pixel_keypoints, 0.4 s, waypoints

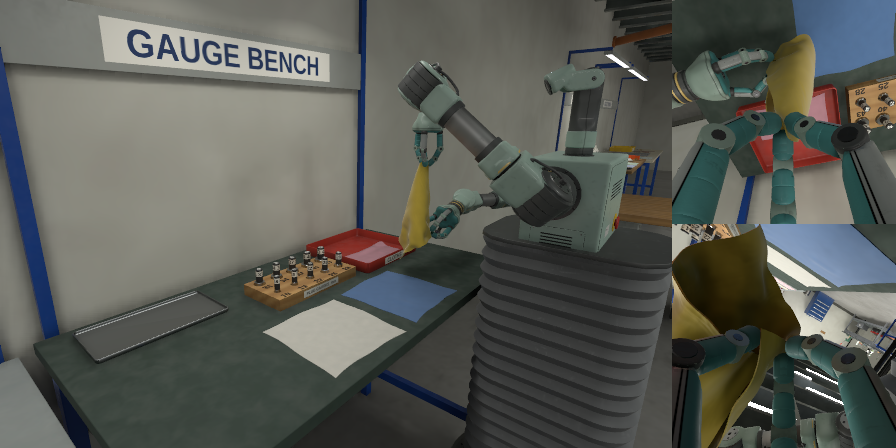R 316 22 1311, -64 44 -63, 75 18 -64, 16, tips 0 -29 146, 9 5 147, -9 5 147. L 281 -195 1240, 0 96 26, -45 24 -86, 4, tips 0 9 147, 9 -6 147, -8 -6 147. Base. Camera 1372, 0 -97 -26

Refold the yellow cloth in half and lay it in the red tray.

R611484500590507498598510503t500510502i500500500m501499500 L591347500588406503589405497t500498499i500501500m500501500 B500500500
